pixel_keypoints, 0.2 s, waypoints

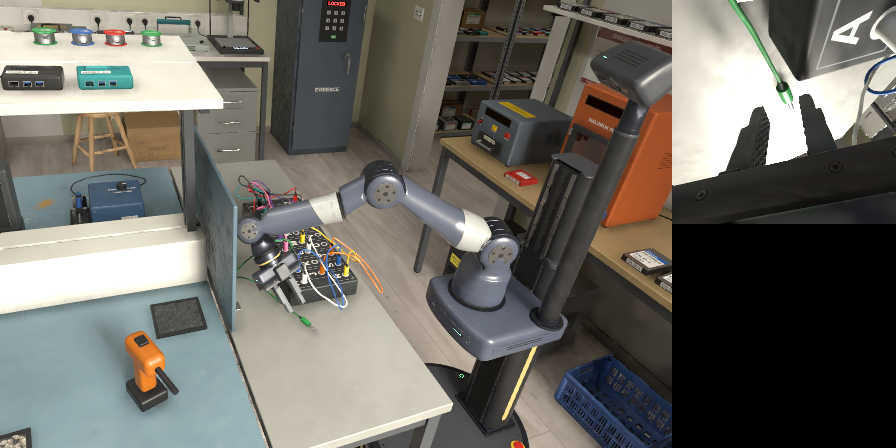R -106 203 1329, 46 87 19, 72 -49 48, 30. Base. Camera 924, 12 -85 -52

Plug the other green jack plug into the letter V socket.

R436559498451628496466609504 B500500500
